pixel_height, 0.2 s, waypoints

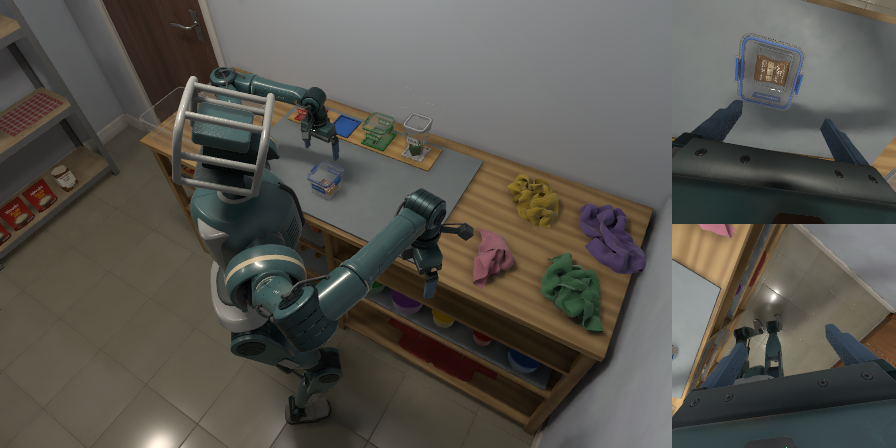R 108 886 567, 0 100 0, 22 0 -97, 110. L -143 1095 1203, 0 100 1, -81 -1 58, 110. Base. Camera 1254, -7 78 62, 100 9 0

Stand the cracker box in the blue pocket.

R419269368 L323158151499500500500 B500500500
